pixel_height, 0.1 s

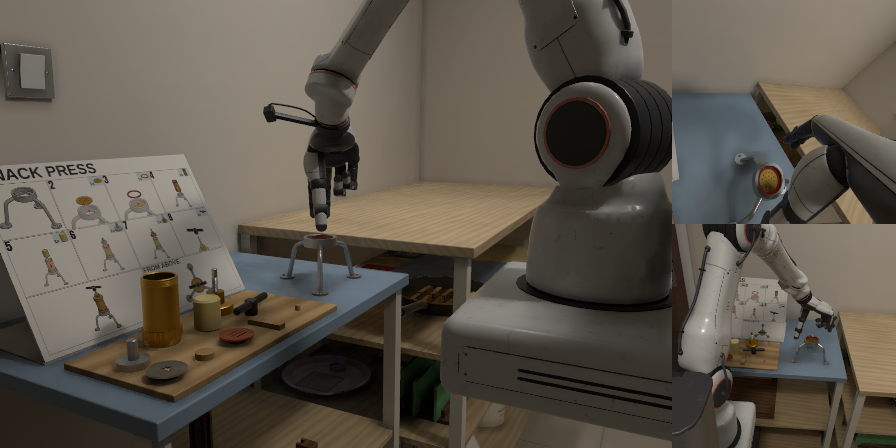R -32 184 1173, 0 100 0, -5 0 100, 136, tips 22 -16 175, 34 149 177, 9 149 178, -14 57 94, -30 55 84. Base. Camera 324, 0 17 99, 100 0 0

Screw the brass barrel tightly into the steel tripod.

R319211148500499500487t500515501i500490501m500489500r500500500l500500500 B500500500
